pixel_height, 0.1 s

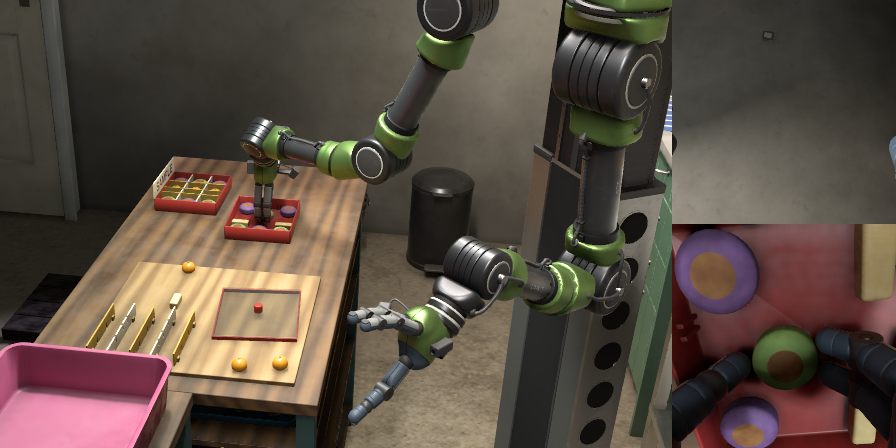R -146 997 2054, 0 100 0, -11 0 -99, 40, tips 0 -29 145, 12 27 147, -12 27 146. L 54 689 961, -74 0 -67, 0 100 0, 126, tips 0 75 145, 12 -74 147, -12 -74 147. Base. Camera 1023, 1 45 89, 100 -3 0

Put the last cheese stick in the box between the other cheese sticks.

R265210025501500500502t500499500i500501500m500501500 Li500500500m500500500 B500500500
